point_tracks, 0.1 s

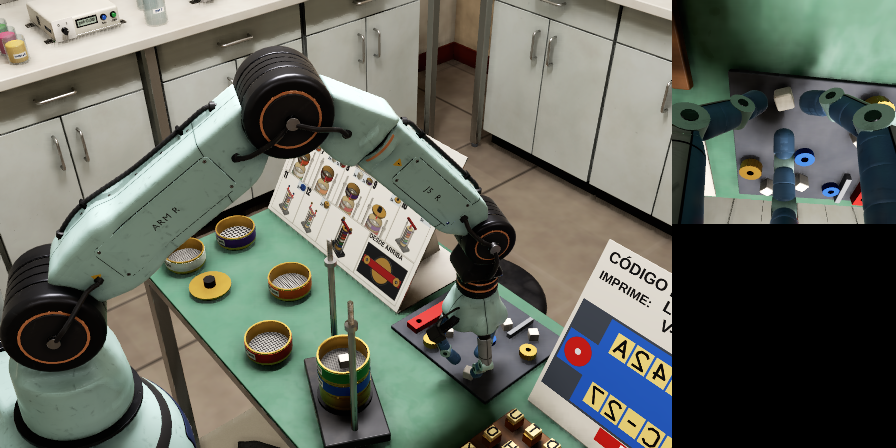R 210 210 1175, 4 81 59, -24 -56 79, 29, tips 0 -23 147, 19 11 147, -20 11 147. Base. Camera 922, -4 -80 -59
0: (474.3, 300.2, 1.105)
1: (475.4, 368.9, 1.156)
2: (463.5, 346.6, 1.195)
3: (0.000, -0.023, 0.147)
4: (0.019, 0.011, 0.147)
5: (-0.020, 0.011, 0.147)
base: (0.000, 0.000, 0.000)

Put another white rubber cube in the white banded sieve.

0: (473.7, 305.6, 1.111)
1: (474.9, 373.7, 1.162)
2: (463.0, 351.2, 1.201)
4: (0.019, 0.011, 0.146)
5: (-0.020, 0.012, 0.147)
